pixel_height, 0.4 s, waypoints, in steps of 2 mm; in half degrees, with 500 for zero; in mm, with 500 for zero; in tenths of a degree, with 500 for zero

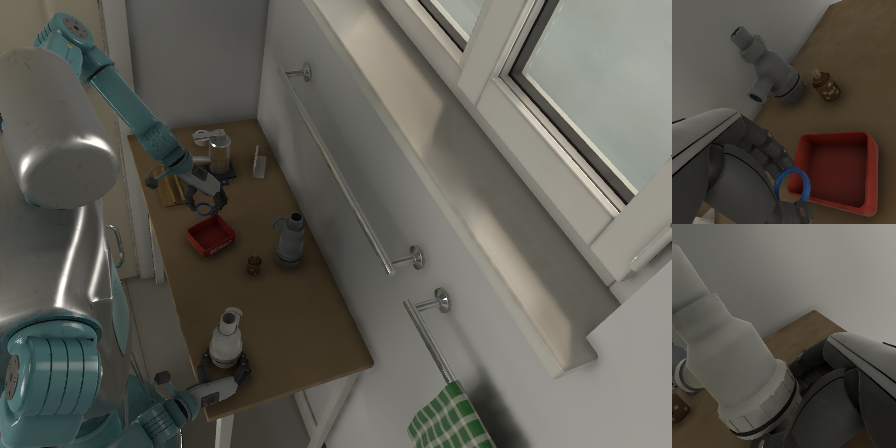R -28 1169 566, 5 31 95, 100 0 -6, 51, tips 15 12 124, 21 78 125, 4 79 126. L -131 1103 928, -1 100 0, -100 -1 2, 33, tips 15 -22 124, 21 -70 126, 4 -71 125. Base. Camera 1949, 14 76 64, 98 -19 0

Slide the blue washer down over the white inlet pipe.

R225355390500500500485t502541488i499474494m500487497 L226237448499531499485t501485497i500509498m500506499
